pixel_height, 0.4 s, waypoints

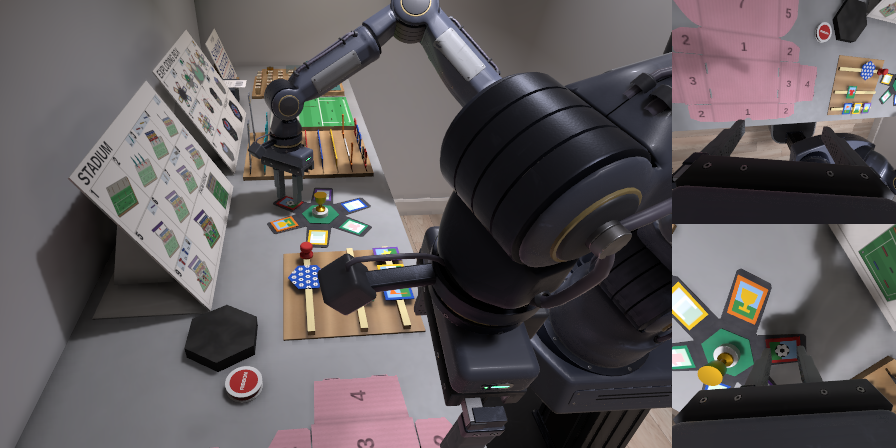R -100 543 906, 0 100 0, -85 0 53, 35. L 91 314 248, -1 97 26, -6 -26 96, 110. Base. Camera 567, 1 57 82, 100 -1 0

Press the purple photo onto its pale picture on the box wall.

R296176083500492500523 L441367254500500500500 B500500500
